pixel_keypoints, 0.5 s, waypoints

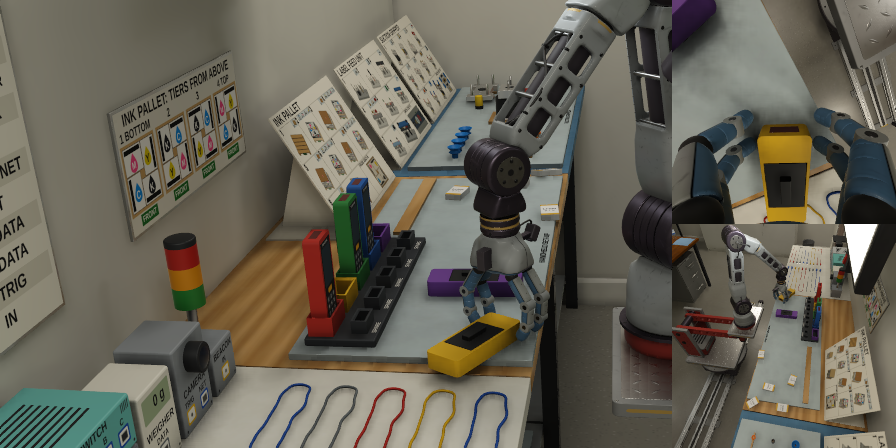R 264 151 1524, 11 94 33, 70 17 -69, 67, tips 18 -42 147, 18 42 146, -18 42 147, -18 -42 147. Base. Camera 1506, -11 -94 -33

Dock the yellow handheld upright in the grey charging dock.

R663536500649634497686650504t500509500i500492500m500492500r500508500
